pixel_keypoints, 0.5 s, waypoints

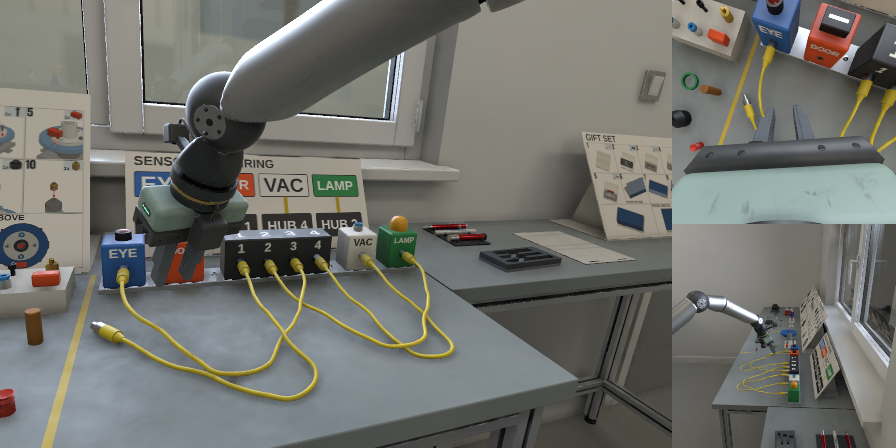R -201 58 549, -42 75 51, 67 -12 73, 26. Camera 296, 9 -96 -27

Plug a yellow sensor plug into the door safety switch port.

R316474400269610387305591405
